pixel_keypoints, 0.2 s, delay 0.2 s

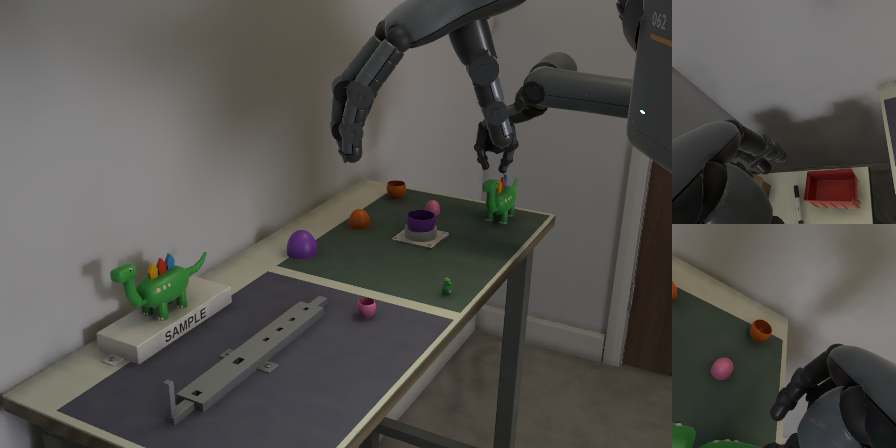R 321 -122 1666, 0 93 37, -67 -27 69, 9, tips 17 28 124, 25 64 125, 6 44 75, -13 40 66. L 68 -70 632, 0 93 38, 100 -3 7, 96, tips 17 13 122, 29 -106 123, 6 -107 125, -18 -107 121. Base. Camera 631, 0 -93 -38

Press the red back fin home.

R662336504664425503649418505t500500500i500500500m500500500r500500500 L594130500 B500500500
